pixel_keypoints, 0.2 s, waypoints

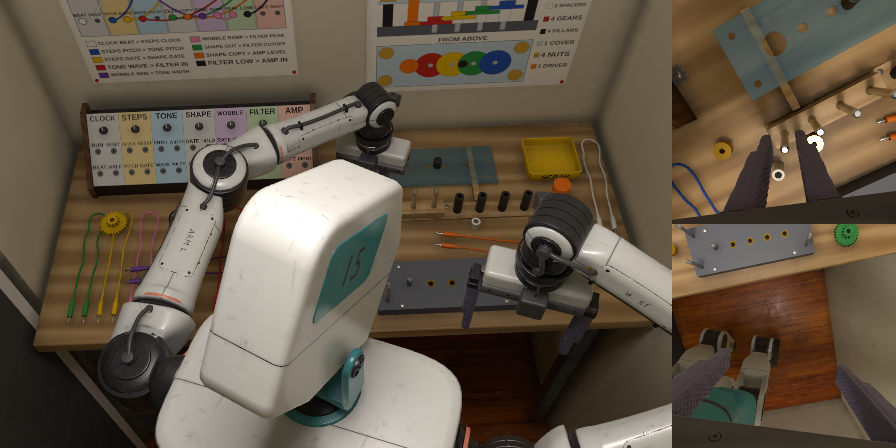R 256 152 992, 3 57 82, 95 23 -20, 128. L 72 -54 1391, 3 57 82, 95 23 -20, 28. Base. Camera 1178, -3 -57 -82

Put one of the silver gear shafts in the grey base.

L536400500540460502531457498 B500500500
